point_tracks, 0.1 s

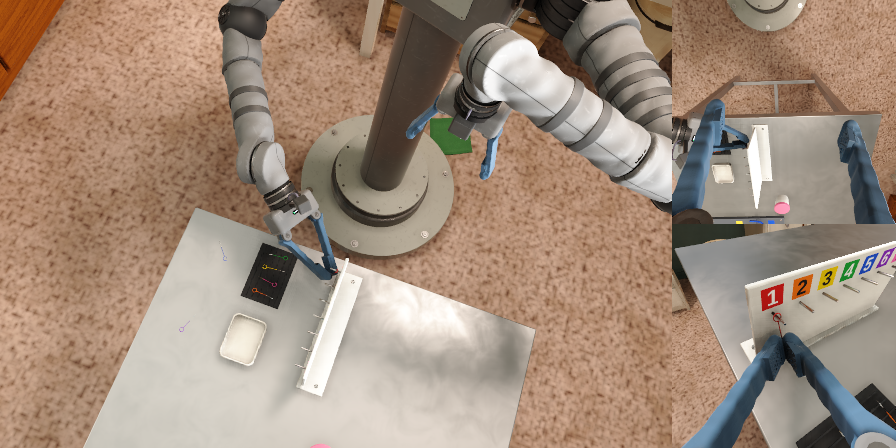R -17 95 1232, 50 84 21, -71 54 -46, 0. L 191 -125 1045, -8 34 94, 86 50 -11, 124. Camera 1243, 8 -34 -94
0: (295.3, 219.8, 1.206)
1: (330.2, 268.3, 1.236)
2: (323.0, 274.1, 1.227)
10: (469.3, 111.5, 0.933)
11: (487.5, 169.1, 1.037)
12: (411.7, 127.0, 1.053)

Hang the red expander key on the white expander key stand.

0: (295.6, 219.8, 1.207)
1: (333.2, 266.1, 1.240)
2: (320.5, 276.3, 1.224)
